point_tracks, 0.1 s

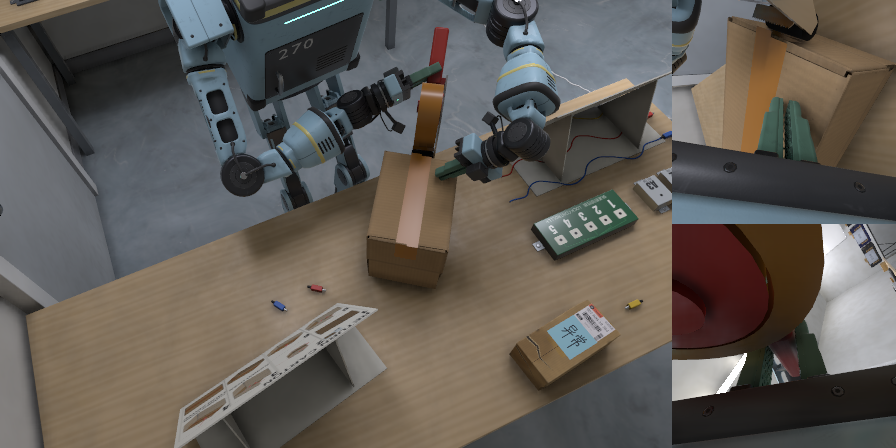R 231 -359 1251, 90 -42 -14, 14 -3 99, 22. L 242 -115 1220, -67 26 70, 71 48 51, 4. Base. Camera 1958, -5 -52 -85
0: (387.4, 92.1, 1.268)
1: (434.8, 66.6, 1.231)
2: (433.9, 71.2, 1.272)
10: (487.4, 154.1, 1.137)
11: (444.7, 175.1, 1.226)
12: (438.2, 169.5, 1.214)
base: (0.000, 0.000, 0.000)

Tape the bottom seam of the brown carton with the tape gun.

0: (387.8, 93.9, 1.264)
1: (435.1, 69.6, 1.239)
2: (434.7, 71.9, 1.259)
10: (486.3, 156.6, 1.144)
11: (444.9, 177.9, 1.236)
12: (437.3, 171.6, 1.221)
